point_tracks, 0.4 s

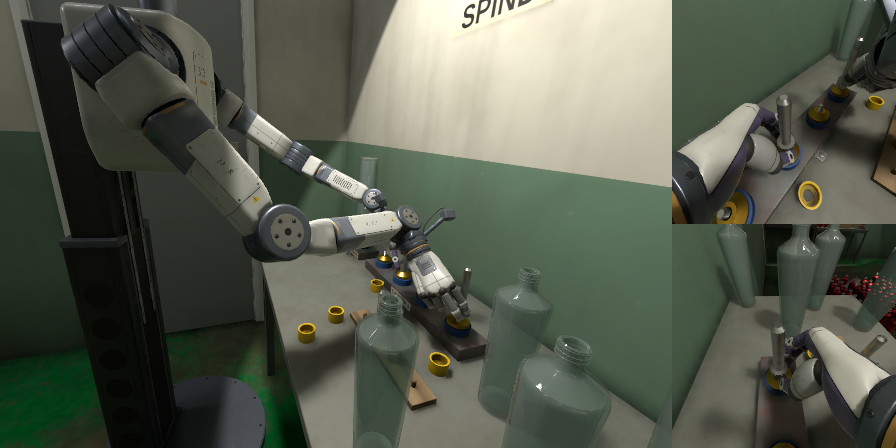R 266 185 661, 52 82 23, -4 29 -96, 14, tips 6 33 121, 25 63 126, 6 62 125, -10 42 56, -22 42 51. L 194 120 870, -14 95 -27, -98 -9 19, 18, tips 17 -31 124, 24 -63 125, 5 -66 124, -10 -42 56, -22 -41 51. Base. Camera 1166, 4 -95 -30
0: (432.2, 264.3, 0.633)
1: (454.4, 303.5, 0.677)
2: (459.8, 312.3, 0.644)
3: (0.006, 0.033, 0.121)
4: (0.025, 0.063, 0.126)
5: (0.006, 0.062, 0.125)
6: (-0.010, 0.042, 0.056)
7: (-0.022, 0.042, 0.051)
10: (406.2, 225.0, 0.903)
11: (396.1, 264.1, 0.874)
12: (409.6, 265.7, 0.867)
13: (0.017, -0.031, 0.124)
14: (0.024, -0.063, 0.125)
15: (0.005, -0.066, 0.124)
16: (-0.010, -0.042, 0.056)
17: (-0.022, -0.041, 0.051)
base: (0.000, 0.000, 0.000)

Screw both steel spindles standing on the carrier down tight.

0: (434.1, 264.4, 0.635)
1: (457.6, 305.1, 0.672)
2: (460.8, 310.2, 0.653)
3: (0.020, 0.046, 0.118)
4: (0.022, 0.052, 0.122)
5: (0.005, 0.053, 0.121)
6: (-0.011, 0.043, 0.056)
7: (-0.021, 0.041, 0.051)
10: (406.6, 225.0, 0.905)
11: (398.9, 264.2, 0.874)
12: (407.2, 265.2, 0.869)
13: (0.015, -0.047, 0.119)
14: (0.023, -0.055, 0.123)
15: (0.005, -0.058, 0.122)
16: (-0.010, -0.043, 0.056)
17: (-0.021, -0.041, 0.051)
